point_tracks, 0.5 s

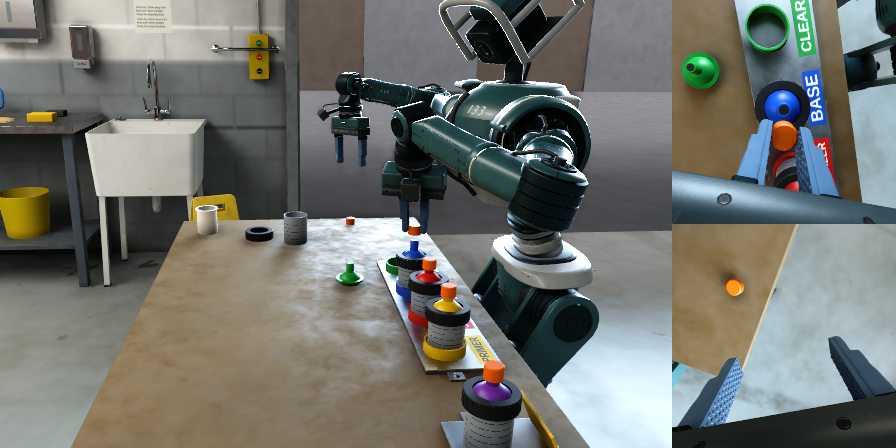R 42 -180 1733, 2 97 25, -66 -18 73, 82. L 148 2 1158, 8 84 54, 96 9 -28, 23. Base. Camera 490, 1 -96 -29
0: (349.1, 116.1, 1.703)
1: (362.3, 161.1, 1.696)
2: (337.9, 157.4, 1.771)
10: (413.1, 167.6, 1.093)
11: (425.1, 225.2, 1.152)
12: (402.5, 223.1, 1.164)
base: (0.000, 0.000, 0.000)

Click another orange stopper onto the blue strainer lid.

0: (349.1, 116.1, 1.703)
1: (362.3, 161.1, 1.696)
2: (337.8, 157.4, 1.771)
10: (413.4, 169.3, 1.107)
11: (419.0, 225.4, 1.169)
12: (408.5, 224.4, 1.175)
